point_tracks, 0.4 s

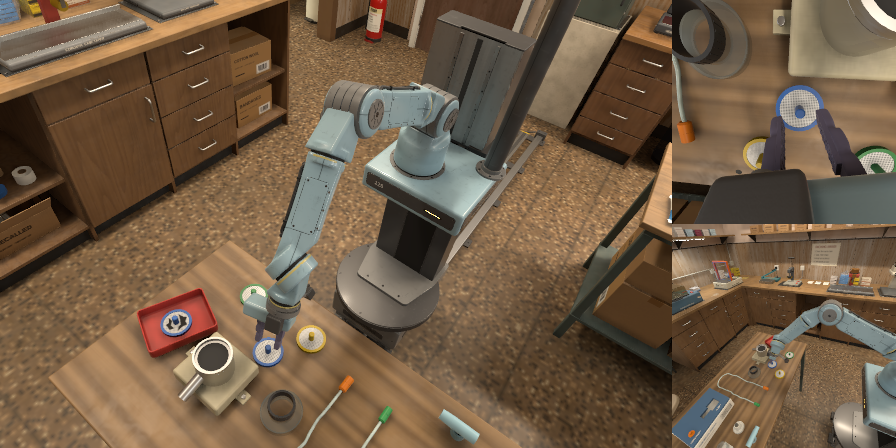R -128 249 914, -22 87 44, -92 -34 20, 33. Base. Camera 1706, 9 -68 -72
0: (284.2, 295.9, 0.861)
1: (285.8, 346.0, 0.909)
2: (263.4, 336.2, 0.919)
base: (0.000, 0.000, 0.000)

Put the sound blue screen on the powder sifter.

0: (281.0, 302.7, 0.883)
1: (280.6, 350.3, 0.932)
2: (263.0, 342.4, 0.941)
